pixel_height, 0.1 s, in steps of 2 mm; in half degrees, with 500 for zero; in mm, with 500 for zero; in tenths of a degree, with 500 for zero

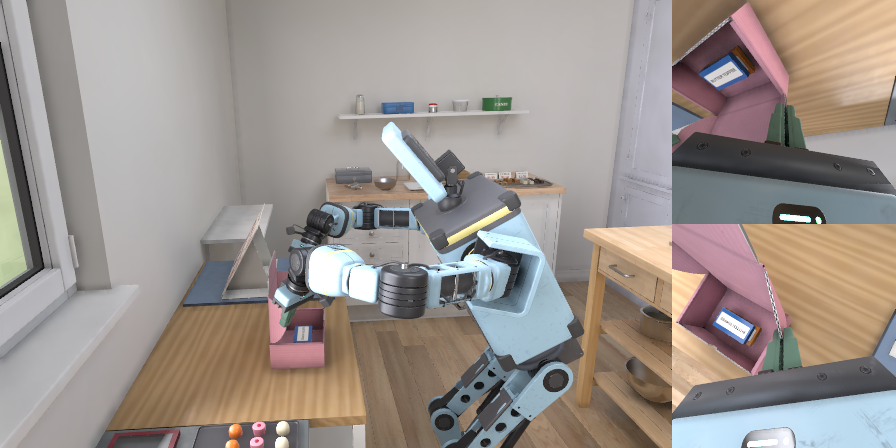R -157 598 1502, -45 80 -39, -68 -2 74, 2. L -152 604 1210, -34 91 25, -62 -1 -78, 2. Base. Camera 1567, -1 27 96, 100 3 0

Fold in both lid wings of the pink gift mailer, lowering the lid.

R295279484500529502498 L289318481501471501498 B500500500
